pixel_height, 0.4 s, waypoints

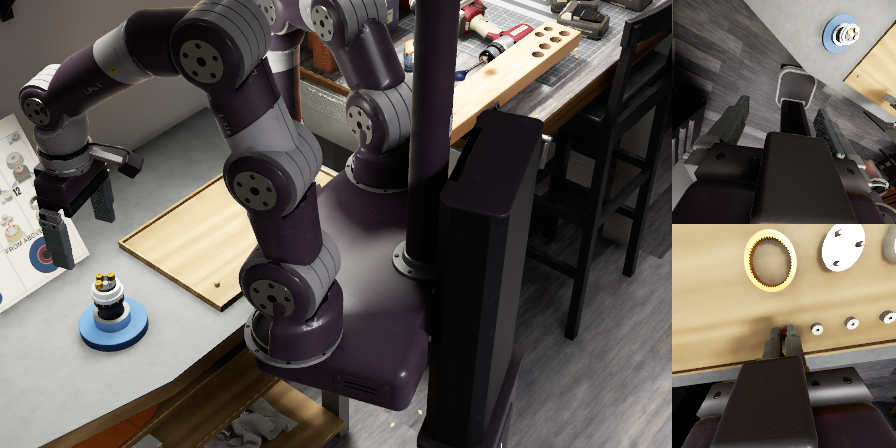R -106 1282 1532, 0 100 0, 65 0 76, 10. L -354 910 1068, 0 100 0, 36 0 93, 94. Base. Camera 1309, -1 64 77, 100 1 0

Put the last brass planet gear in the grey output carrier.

R282219046500500500490 L083234399500500500500 B500500500
